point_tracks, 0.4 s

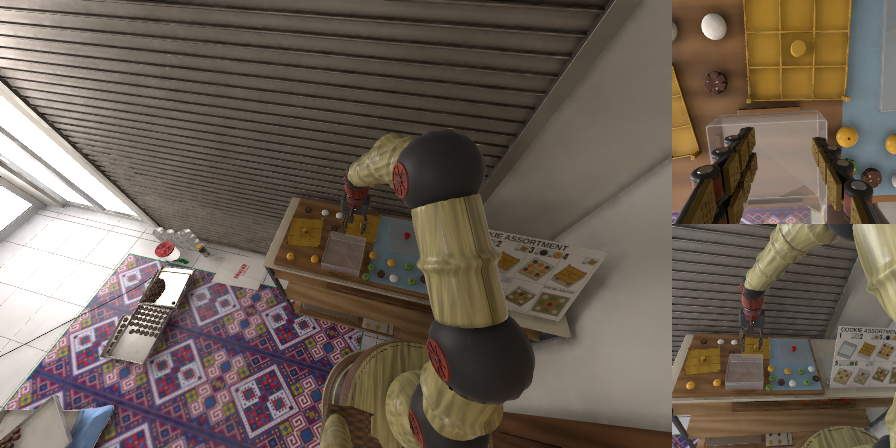R 68 17 951, 1 58 82, 97 20 -15, 54. Base. Camera 945, -1 -57 -82
0: (354.3, 208.1, 0.853)
1: (343.3, 225.5, 0.957)
2: (362.0, 229.3, 0.946)
base: (0.000, 0.000, 0.000)

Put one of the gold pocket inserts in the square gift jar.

0: (363.1, 199.6, 0.935)
1: (354.5, 216.7, 1.037)
2: (367.0, 219.5, 1.029)
